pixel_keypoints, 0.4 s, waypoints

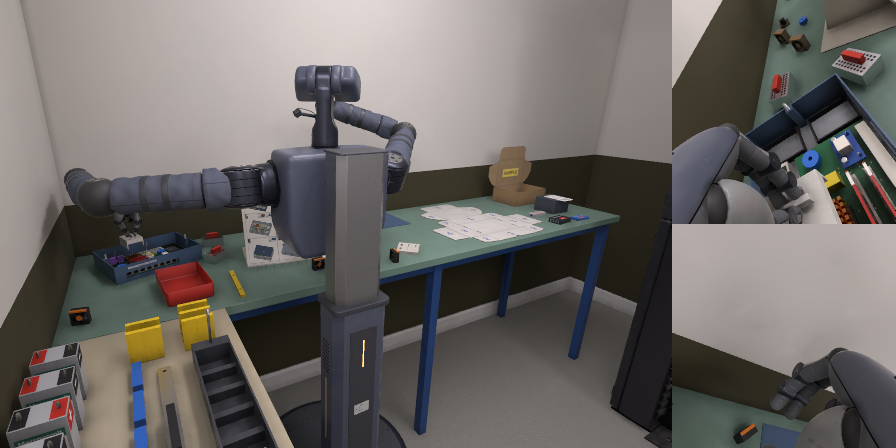R -77 -279 1572, -1 95 31, -18 -30 94, 29, tips 15 25 124, 24 69 125, 7 69 125, -10 40 66, -21 39 60. L -680 28 1279, 4 95 32, -62 28 -73, 1, tips 15 -38 124, 23 -53 126, 5 -55 125, -10 -43 56, -22 -42 51. Base. Camera 547, 1 -95 -31

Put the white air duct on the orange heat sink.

R480351501481398500479395500t500500500i501500499r500500500l500500500 L289472507295524510298523504t502484494i498510496m500506497r500500500l501501500 B500500500
